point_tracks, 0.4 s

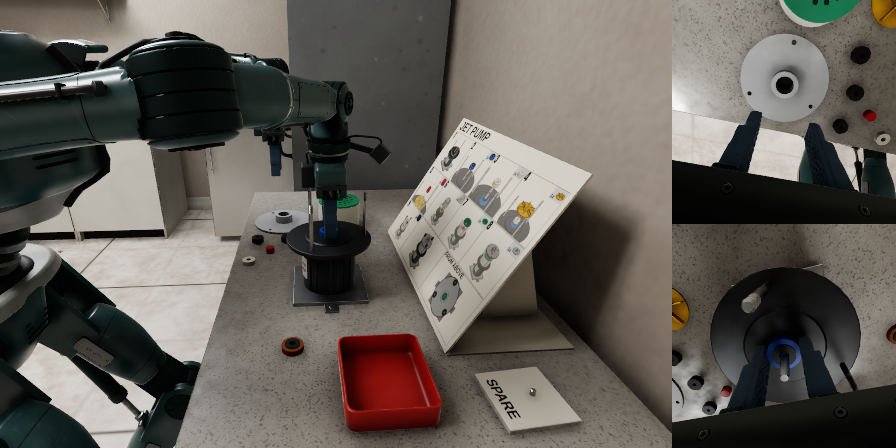R -11 5 709, 0 91 41, 9 41 -91, 30. L -140 -132 966, 0 92 40, 8 40 -92, 44. Base. Camera 404, 0 -92 -40
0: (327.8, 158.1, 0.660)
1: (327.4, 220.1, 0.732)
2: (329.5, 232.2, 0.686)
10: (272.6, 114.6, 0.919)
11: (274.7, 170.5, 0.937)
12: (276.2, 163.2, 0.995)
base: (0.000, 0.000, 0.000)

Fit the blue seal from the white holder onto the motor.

0: (328.2, 159.4, 0.660)
1: (327.2, 219.3, 0.741)
2: (329.7, 236.1, 0.677)
10: (267.8, 117.4, 0.885)
11: (270.0, 175.3, 0.903)
12: (271.8, 167.5, 0.961)
